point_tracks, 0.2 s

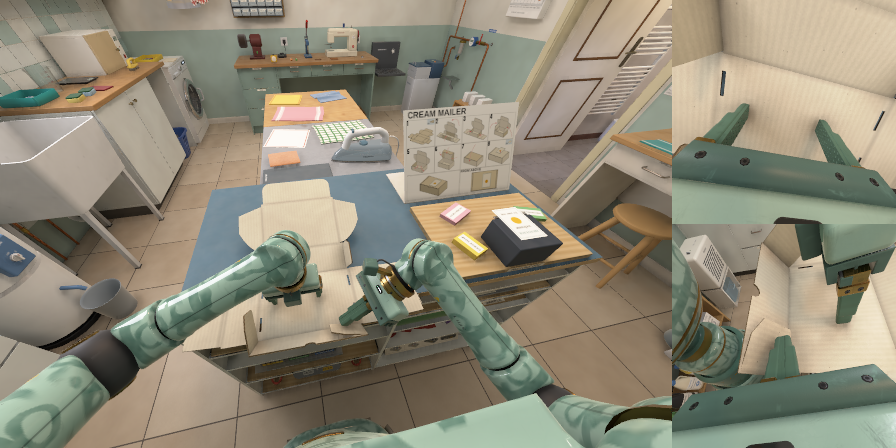R 22 203 481, -71 64 28, -35 -67 65, 0. L -95 172 543, -3 56 83, 98 -13 13, 93. Base. Head -12 46. Camera 525, 0 -70 -71
0: (389.3, 286.5, 0.447)
1: (347.2, 322.7, 0.475)
2: (343.6, 313.8, 0.488)
10: (288.9, 276.3, 0.444)
11: (319.0, 290.5, 0.550)
12: (271.6, 298.7, 0.536)
base: (0.000, 0.000, 0.000)
head: (-0.201, 0.798)

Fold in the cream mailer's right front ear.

0: (398.0, 276.8, 0.447)
1: (354.5, 312.3, 0.476)
2: (351.1, 303.6, 0.489)
10: (290.3, 278.8, 0.451)
11: (319.3, 292.7, 0.558)
12: (272.2, 301.0, 0.542)
